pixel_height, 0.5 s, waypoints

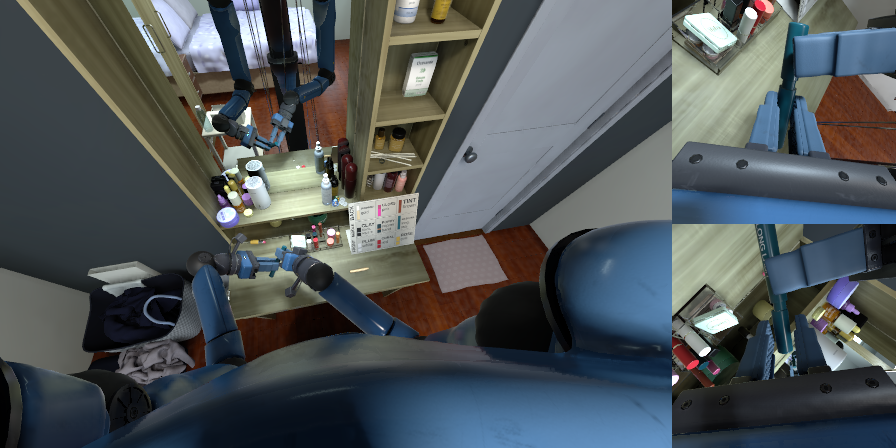R -183 715 331, -63 53 57, -73 -66 -18, 25. L -218 747 302, 76 60 24, 54 -38 -75, 16. Base. Camera 893, 0 85 53, 100 0 0

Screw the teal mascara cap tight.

R282252178491488498499 L273263146500500500484 B500500500
